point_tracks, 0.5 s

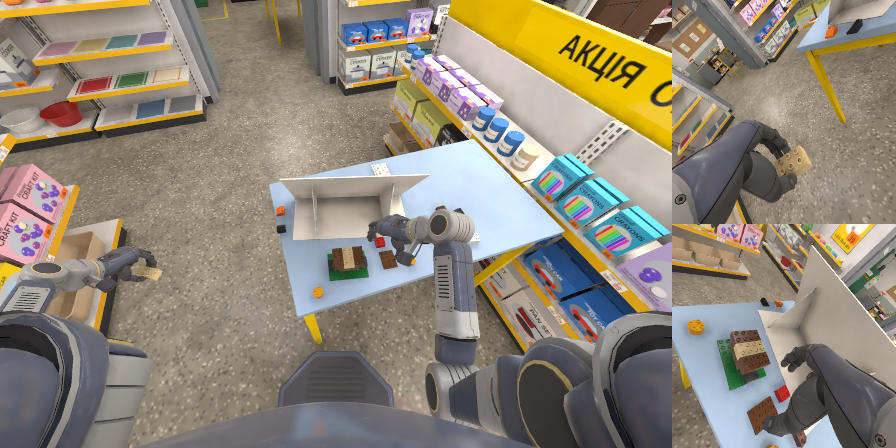R 140 64 702, 0 56 83, -71 -59 39, 76, tips 15 1 124, 24 92 125, 6 92 125, -10 40 66, -21 39 59. L -579 145 744, 0 55 84, -21 82 -54, 25, tips 14 -26 124, 23 -67 125, 5 -67 125, -10 -43 56, -22 -42 51. Base. Head 0 56. Camera 1513, 0 -56 -83
0: (391.6, 221.9, 0.603)
1: (396.8, 255.9, 0.684)
2: (370.8, 235.1, 0.721)
3: (0.015, 0.001, 0.124)
4: (0.024, 0.092, 0.125)
5: (0.006, 0.092, 0.125)
6: (-0.010, 0.040, 0.066)
7: (-0.021, 0.039, 0.059)
10: (115.6, 252.9, 0.643)
11: (140.5, 277.4, 0.731)
12: (149.8, 263.8, 0.756)
13: (0.014, -0.026, 0.124)
14: (0.023, -0.067, 0.125)
15: (0.005, -0.067, 0.125)
16: (-0.010, -0.043, 0.056)
17: (-0.022, -0.042, 0.051)
base: (0.000, 0.000, 0.000)
head: (0.001, 0.977)

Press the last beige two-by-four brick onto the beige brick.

0: (390.9, 222.0, 0.602)
1: (396.3, 256.0, 0.683)
2: (370.3, 235.3, 0.720)
6: (-0.010, 0.040, 0.065)
10: (115.2, 253.1, 0.644)
11: (141.8, 275.3, 0.736)
12: (148.0, 266.2, 0.752)
13: (0.017, -0.060, 0.110)
14: (0.021, -0.049, 0.119)
15: (0.005, -0.049, 0.118)
16: (-0.011, -0.043, 0.056)
17: (-0.021, -0.041, 0.051)
base: (0.017, -0.045, 0.085)
